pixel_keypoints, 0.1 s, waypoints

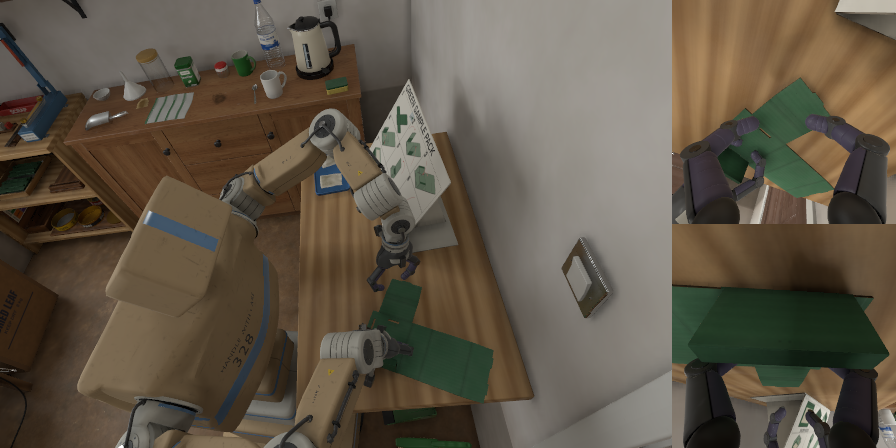R 126 285 929, 31 22 93, -91 -21 35, 28, tips 0 -24 127, 0 20 128. L 145 149 963, 8 71 70, 89 -37 27, 50, tips 0 32 133, 0 -35 134. Base. Camera 922, -16 -59 -79

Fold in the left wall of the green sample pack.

R539680506560679505539669507t500500502i500504503 L559539526571576524545594524t500504500i500500500 B500500500
